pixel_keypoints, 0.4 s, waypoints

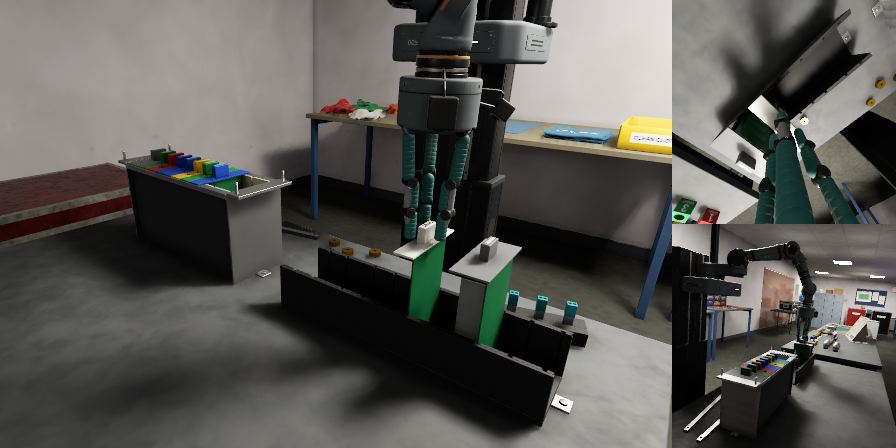R 125 3 601, -2 93 37, -79 -24 57, 32. Base. Camera 408, 2 -93 -36

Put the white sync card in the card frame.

R596374502593505516581500486 B500500500
